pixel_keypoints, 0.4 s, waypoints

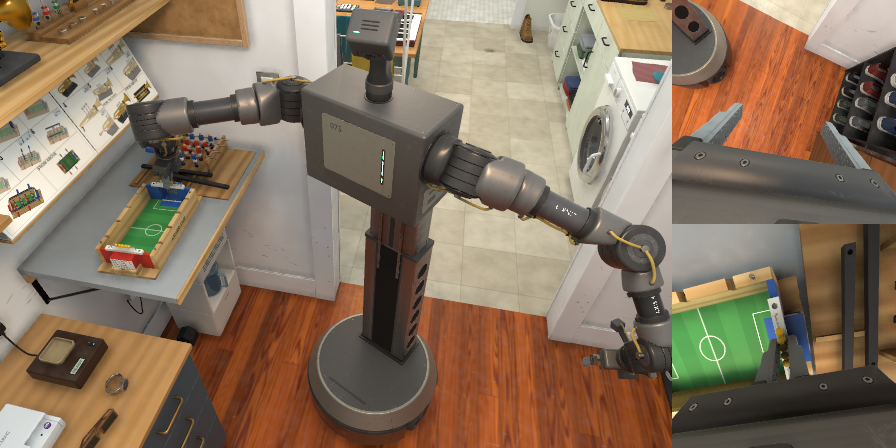R -586 -141 1648, -21 68 71, 17 -69 70, 13. L 739 375 1276, 14 35 93, 99 -1 -15, 110. Base. Camera 2074, -2 -72 -70

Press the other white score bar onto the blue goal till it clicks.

R330398500329445497335432503 L790700501
